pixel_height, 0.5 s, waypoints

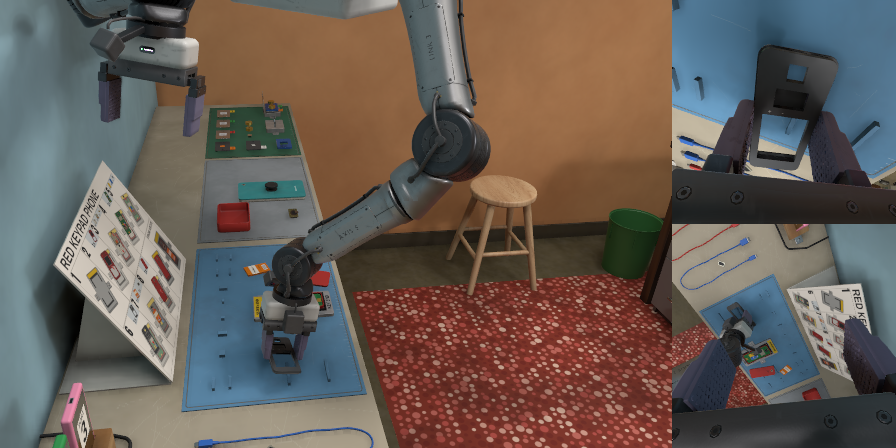R -231 254 747, -14 98 -14, -99 -13 9, 94. L -82 726 863, -16 97 -18, 95 20 23, 49. Base. Camera 771, 1 48 88, 100 -2 0

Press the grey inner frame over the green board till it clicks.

R150117517 L288318051514423529496 B500500500
